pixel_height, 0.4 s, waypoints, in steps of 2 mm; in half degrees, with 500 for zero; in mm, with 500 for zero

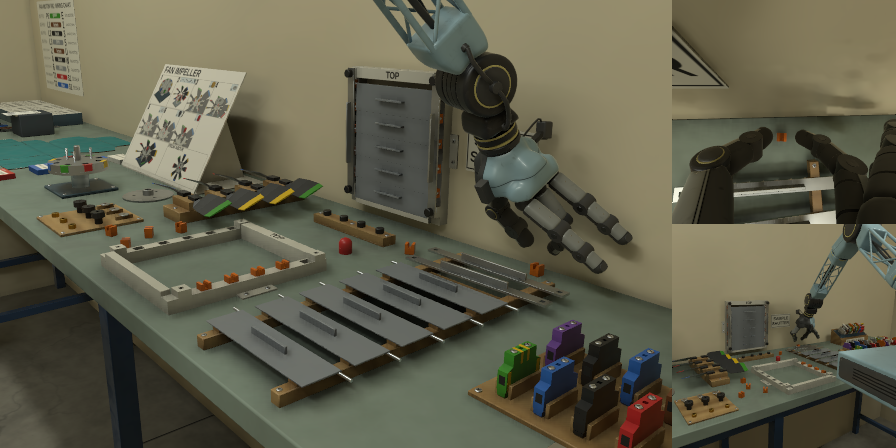R 306 314 963, 44 86 24, 56 -6 -83, 29, tips 0 -27 175, 30 125 157, 0 26 178, -30 125 156. Camera 1225, 0 29 96, 100 0 0

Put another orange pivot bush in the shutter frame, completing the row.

R535255441500503501497t500501500i500499500m500497500r500499501
